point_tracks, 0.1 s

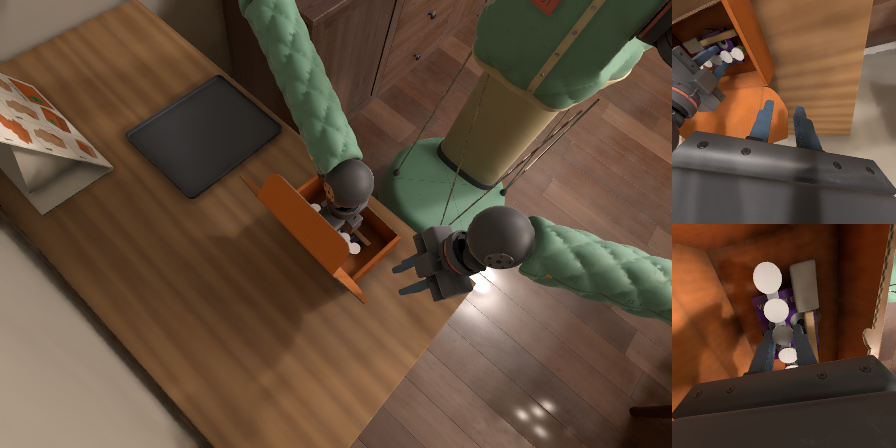R -1 15 913, -11 42 90, 71 -60 37, 26. L 120 99 726, -52 39 76, 25 92 -30, 29. Base. Camera 866, 11 -42 -90
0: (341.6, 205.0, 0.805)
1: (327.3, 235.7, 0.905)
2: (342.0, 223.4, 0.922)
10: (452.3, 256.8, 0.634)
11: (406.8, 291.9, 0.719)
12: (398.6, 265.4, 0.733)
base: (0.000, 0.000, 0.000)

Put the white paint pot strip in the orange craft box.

0: (341.4, 205.1, 0.807)
1: (324.6, 238.0, 0.903)
2: (344.0, 221.7, 0.926)
10: (452.6, 257.0, 0.634)
11: (407.0, 292.0, 0.719)
12: (398.8, 265.5, 0.733)
